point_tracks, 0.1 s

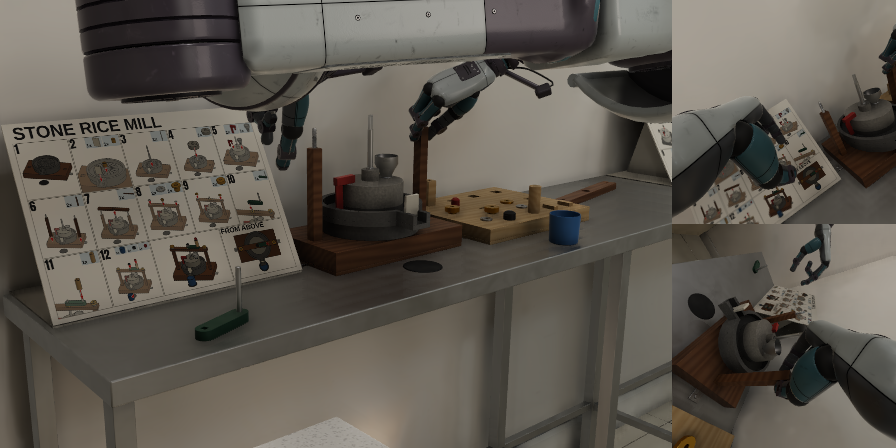R 162 -172 1546, -45 63 63, -79 6 -61, 5, tips 22 40 153, 24 74 155, 9 56 79. L -91 -117 1233, -11 78 62, 41 60 -68, 26, tips 22 -26 153, 22 -91 155, 9 -54 93. Base. Camera 419, 0 -97 -25
0: (456.5, 83.6, 1.470)
1: (426.6, 131.1, 1.554)
2: (416.9, 130.9, 1.538)
3: (0.022, 0.040, 0.153)
4: (0.024, 0.074, 0.155)
5: (0.009, 0.056, 0.079)
10: (279.5, 72.8, 1.159)
11: (279.7, 153.0, 1.218)
12: (268.4, 136.2, 1.249)
13: (0.022, -0.026, 0.153)
14: (0.022, -0.091, 0.155)
15: (0.009, -0.054, 0.093)
base: (0.000, 0.000, 0.000)

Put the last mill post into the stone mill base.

0: (456.5, 86.4, 1.471)
1: (425.5, 133.7, 1.553)
2: (417.8, 133.6, 1.541)
3: (0.023, 0.055, 0.148)
4: (0.026, 0.058, 0.150)
5: (0.009, 0.056, 0.078)
10: (279.7, 72.6, 1.159)
11: (279.7, 152.8, 1.218)
12: (268.5, 136.1, 1.249)
13: (0.021, -0.026, 0.153)
14: (0.022, -0.090, 0.155)
